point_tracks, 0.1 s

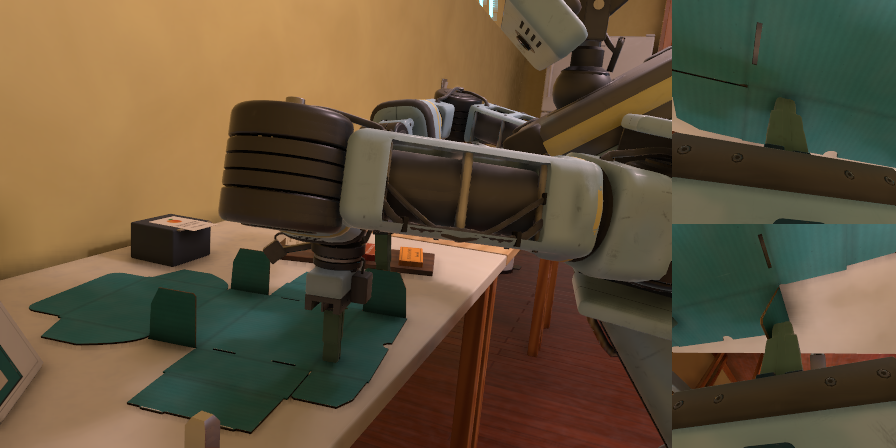R 77 79 1012, 0 100 2, 33 -2 94, 0. L -5 171 829, -6 98 20, 29 -18 94, 0. Base. Camera 1135, 6 -98 -21
0: (382.2, 197.6, 1.010)
1: (380.6, 271.6, 1.003)
2: (383.8, 270.5, 1.022)
10: (336.4, 264.0, 0.805)
11: (333.1, 347.7, 0.839)
12: (328.6, 353.2, 0.820)
base: (0.000, 0.000, 0.000)

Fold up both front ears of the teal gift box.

0: (386.0, 199.5, 0.996)
1: (379.4, 274.3, 0.991)
2: (382.1, 273.2, 1.010)
10: (335.7, 266.6, 0.806)
11: (332.9, 350.0, 0.840)
12: (328.3, 355.7, 0.821)
